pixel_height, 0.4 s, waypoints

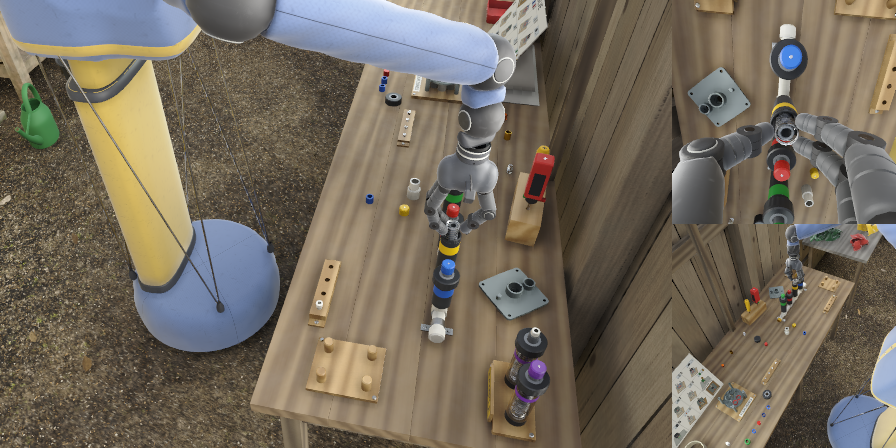R 245 818 833, -2 100 2, -98 -2 20, 23, tips 0 -23 176, 15 23 178, -15 22 178. Base. Camera 1019, 0 70 71, 100 0 0

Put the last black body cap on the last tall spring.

R452184260500502501544t500477500i500522500m500523500 B500500500
